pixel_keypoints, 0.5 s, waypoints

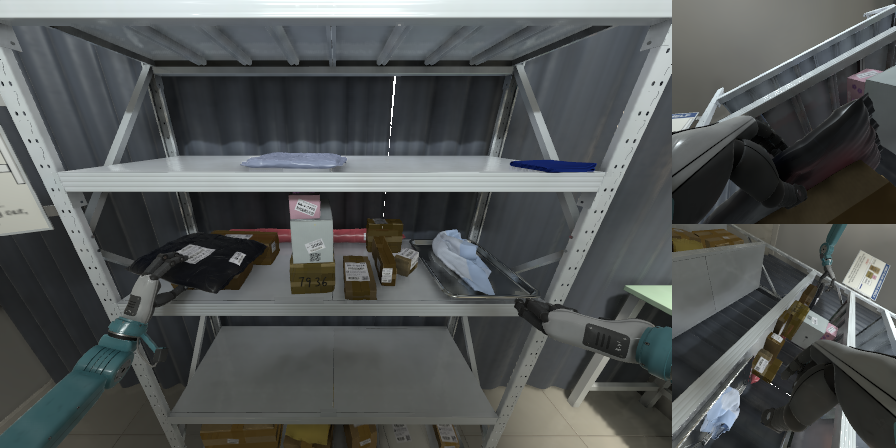R 399 161 438, 25 -10 96, -97 -10 24, 32, tips 15 14 125, 15 79 125, 7 43 74. L -390 119 576, 30 -35 89, 1 93 37, 51, tips 15 -14 125, 21 -80 126, 4 -80 125. Base. Head 0 22. Camera 424, 0 -93 -37

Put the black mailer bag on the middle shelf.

R753678501719625499684617502t500500500i500500500m500500500 L300601552350573540345543547t500501500i500499499m500500499
